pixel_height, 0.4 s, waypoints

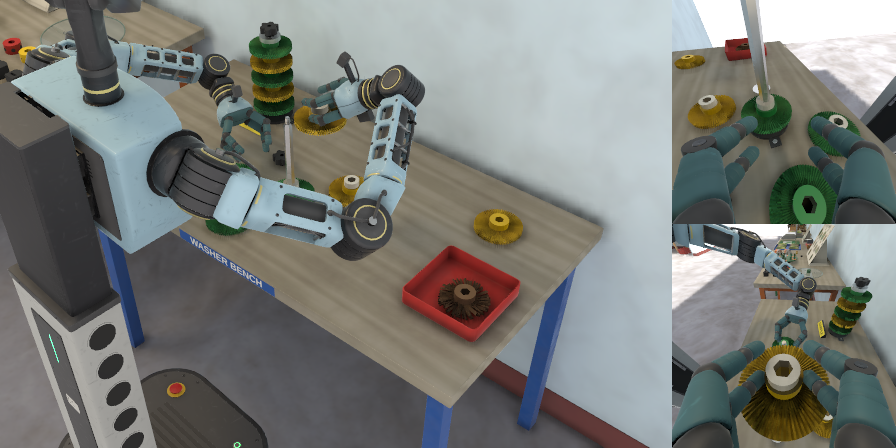R -39 926 1441, -72 47 51, 58 0 82, 39, tips 19 -27 131, 19 28 131, -19 28 131, -19 -28 131. L -200 1130 1569, 45 48 -76, -86 0 -51, 55, tips 19 36 131, 19 -35 131, -19 -36 131, -19 36 131. Base. Camera 1244, 0 66 75, 100 0 0

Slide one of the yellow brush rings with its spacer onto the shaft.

R317102318500500500501t500500500i500500500m500495499r500505499 L221185085499501500501t500500500i500500500m500500500r500500500 B500500500
